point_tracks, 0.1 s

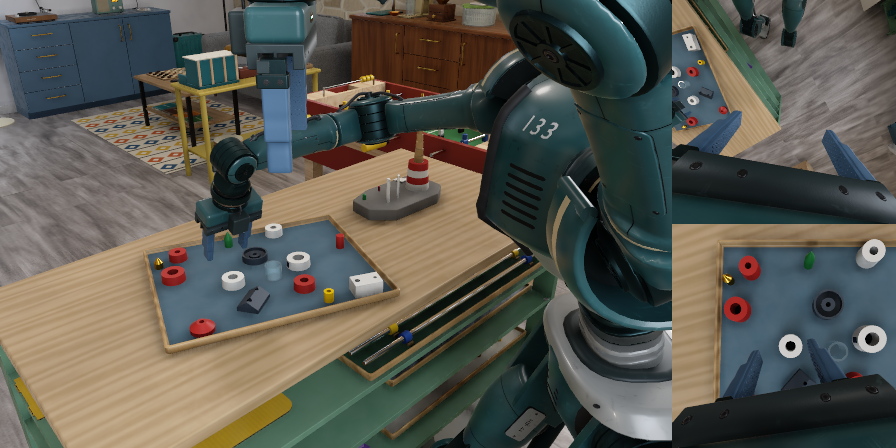R -208 43 1087, -19 71 68, 79 -30 53, 62. L -44 -83 541, 1 89 45, -6 45 -89, 110. Base. Camera 622, -1 -89 -45
0: (229.4, 199.2, 1.006)
1: (205.5, 252.8, 1.065)
2: (244.2, 239.1, 1.109)
10: (281.9, -0.9, 0.487)
11: (278.2, 159.4, 0.483)
12: (296.3, 115.5, 0.599)
base: (0.000, 0.000, 0.000)

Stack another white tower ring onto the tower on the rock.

0: (234.1, 198.9, 1.008)
1: (209.2, 252.0, 1.068)
2: (247.3, 238.2, 1.112)
10: (281.6, -0.7, 0.486)
11: (278.0, 159.7, 0.483)
12: (296.2, 115.6, 0.599)
